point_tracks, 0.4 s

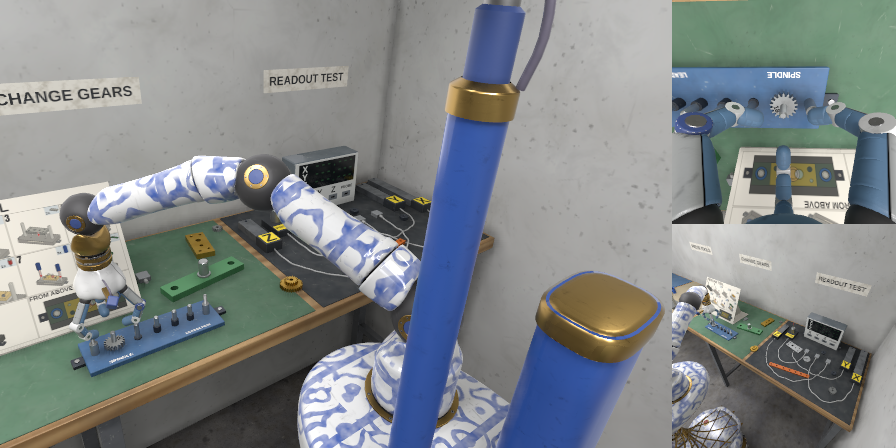R -455 202 942, -5 87 48, -99 2 -15, 51, tips 0 -33 133, 31 19 136, -28 15 132. Base. Camera 704, 7 -89 -45
0: (97.4, 274.7, 0.884)
1: (127.4, 322.8, 0.948)
2: (89.8, 324.7, 0.937)
3: (0.000, -0.033, 0.133)
4: (0.031, 0.019, 0.136)
5: (-0.028, 0.015, 0.132)
base: (0.000, 0.000, 0.000)

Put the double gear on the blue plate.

0: (140.6, 237.6, 0.890)
1: (151.9, 284.0, 0.967)
2: (116.6, 278.4, 0.948)
3: (0.000, -0.032, 0.133)
4: (0.028, 0.016, 0.133)
5: (-0.028, 0.016, 0.132)
